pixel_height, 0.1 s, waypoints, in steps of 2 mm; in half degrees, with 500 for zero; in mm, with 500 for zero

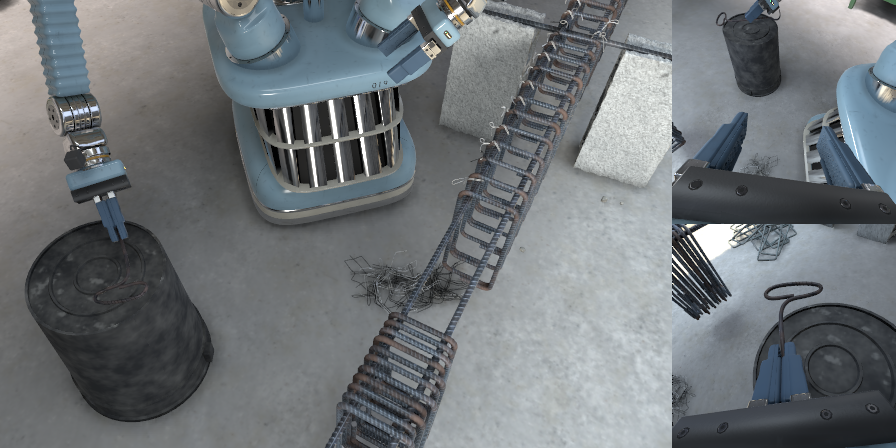R -389 844 634, 33 62 -71, -91 0 -41, 5. L 98 670 895, -75 64 -17, -14 9 99, 80. Camera 1275, 0 79 61, 100 0 0

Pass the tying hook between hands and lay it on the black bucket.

R091253204500522501495 L391059302501501501500
